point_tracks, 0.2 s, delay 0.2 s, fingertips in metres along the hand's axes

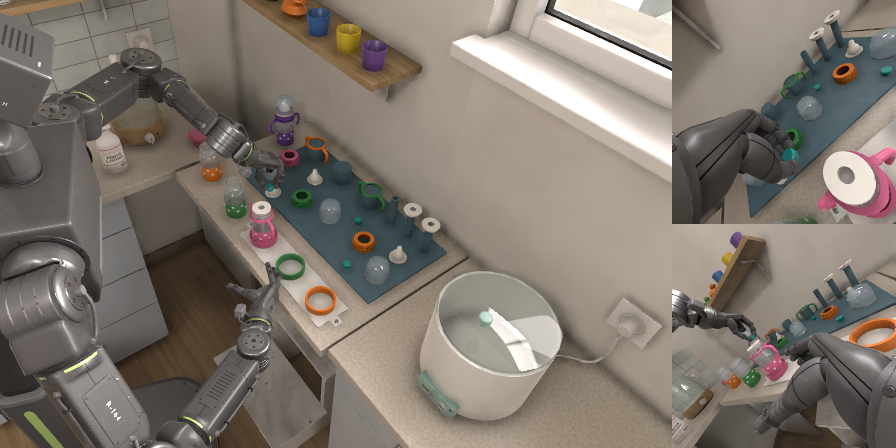R -196 120 1175, -61 -49 62, 79 -41 46, 81, tips 13 -10 103, 18 89 104, 3 90 105, -11 90 102, -24 88 86. L -170 -99 1318, -5 69 72, -84 37 -40, 14, tips 13 -26 104, 20 -52 105, 5 -52 105, -8 -35 48, -18 -34 43. Base. Camera 1028, 5 -69 -72
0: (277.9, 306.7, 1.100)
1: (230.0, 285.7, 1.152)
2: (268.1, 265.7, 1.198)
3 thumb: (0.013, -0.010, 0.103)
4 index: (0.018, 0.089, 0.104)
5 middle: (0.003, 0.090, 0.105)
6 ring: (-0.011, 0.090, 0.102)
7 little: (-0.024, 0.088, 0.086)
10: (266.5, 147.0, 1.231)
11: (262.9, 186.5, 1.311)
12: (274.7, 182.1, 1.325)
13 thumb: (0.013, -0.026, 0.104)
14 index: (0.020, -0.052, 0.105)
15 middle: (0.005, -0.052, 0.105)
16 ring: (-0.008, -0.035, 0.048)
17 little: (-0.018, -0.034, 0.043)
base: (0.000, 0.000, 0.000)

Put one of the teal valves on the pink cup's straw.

0: (277.7, 306.8, 1.100)
1: (229.9, 285.9, 1.152)
2: (268.1, 265.9, 1.198)
10: (257.4, 160.5, 1.186)
11: (256.2, 199.5, 1.268)
12: (263.8, 197.2, 1.275)
13 thumb: (0.014, -0.033, 0.102)
14 index: (0.020, -0.049, 0.104)
15 middle: (0.005, -0.048, 0.104)
17 little: (-0.018, -0.035, 0.043)
